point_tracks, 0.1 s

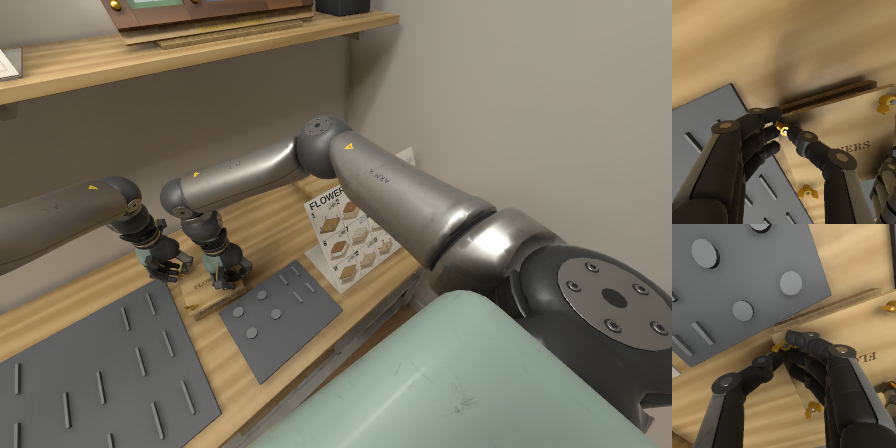R -283 151 692, 0 65 76, -95 24 -21, 4, tips 0 -10 143, 23 11 146, 0 12 146, -23 12 146. L -454 135 704, -1 65 76, 97 -16 15, 7, tips 0 13 145, 23 -11 146, 0 -12 146, -23 -10 146. Base. Head -34 49. Camera 692, 0 -66 -75
0: (220.3, 252.3, 0.601)
1: (239.6, 275.0, 0.695)
2: (230.7, 277.4, 0.690)
3: (0.000, -0.010, 0.143)
4: (0.023, 0.011, 0.146)
5: (0.000, 0.012, 0.146)
6: (-0.023, 0.012, 0.146)
10: (154.7, 245.6, 0.612)
11: (182.6, 268.9, 0.706)
12: (172.5, 270.7, 0.701)
13: (0.000, 0.013, 0.145)
14: (0.023, -0.011, 0.146)
15: (0.000, -0.012, 0.146)
16: (-0.023, -0.010, 0.146)
base: (0.000, 0.000, 0.000)
head: (-0.593, 0.850)

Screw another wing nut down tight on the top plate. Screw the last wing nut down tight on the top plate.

0: (220.6, 253.3, 0.601)
1: (241.0, 276.1, 0.693)
2: (230.0, 278.1, 0.689)
3: (0.000, -0.016, 0.145)
4: (0.023, 0.013, 0.147)
5: (0.000, 0.012, 0.147)
6: (-0.023, 0.013, 0.147)
10: (154.6, 246.1, 0.613)
11: (182.5, 269.7, 0.705)
12: (172.8, 270.6, 0.703)
13: (0.000, 0.013, 0.144)
16: (-0.023, -0.011, 0.146)
head: (-0.591, 0.850)
